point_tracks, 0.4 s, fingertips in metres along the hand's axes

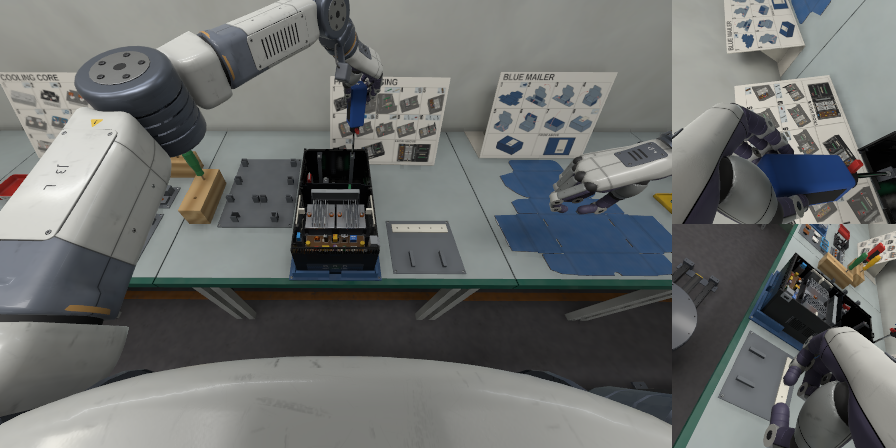R 431 -22 427, 0 58 82, -100 -7 5, 9, tips 17 30 107, 18 64 108, 6 44 74, -10 40 66, -21 39 60. L 60 -332 596, -11 19 98, -97 18 -15, 36, tips 15 -20 124, 21 -71 126, 4 -71 125, -12 -70 122, -27 -66 109. Base. Head 0 54. Camera 610, 0 -58 -81
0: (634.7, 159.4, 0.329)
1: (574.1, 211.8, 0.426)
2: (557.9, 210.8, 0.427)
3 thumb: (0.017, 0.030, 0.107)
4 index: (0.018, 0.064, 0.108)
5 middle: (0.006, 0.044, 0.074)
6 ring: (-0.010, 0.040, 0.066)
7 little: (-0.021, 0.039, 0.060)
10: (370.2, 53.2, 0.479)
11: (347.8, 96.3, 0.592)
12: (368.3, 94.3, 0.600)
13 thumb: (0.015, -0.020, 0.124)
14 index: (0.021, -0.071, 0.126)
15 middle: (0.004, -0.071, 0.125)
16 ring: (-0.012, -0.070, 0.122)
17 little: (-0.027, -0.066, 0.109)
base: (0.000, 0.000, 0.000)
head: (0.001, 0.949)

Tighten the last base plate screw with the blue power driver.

0: (634.0, 159.2, 0.330)
1: (573.8, 211.6, 0.427)
2: (557.4, 210.5, 0.428)
4 index: (0.017, 0.064, 0.108)
5 middle: (0.006, 0.043, 0.074)
10: (369.5, 55.9, 0.483)
11: (350.2, 98.1, 0.597)
12: (365.1, 96.7, 0.603)
13 thumb: (0.017, -0.056, 0.112)
14 index: (0.021, -0.050, 0.120)
15 middle: (0.005, -0.060, 0.121)
16 ring: (-0.012, -0.066, 0.121)
17 little: (-0.025, -0.065, 0.109)
head: (0.001, 0.948)
